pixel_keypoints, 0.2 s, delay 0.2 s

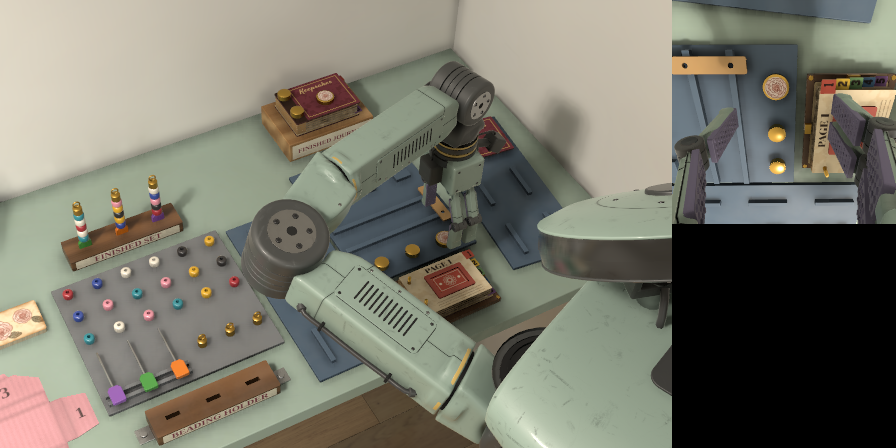R 166 -11 1702, -2 68 74, 47 66 -59, 81. Base. Camera 1328, 2 -67 -74

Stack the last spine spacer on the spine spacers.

R607361541582412540617477539 B500500500
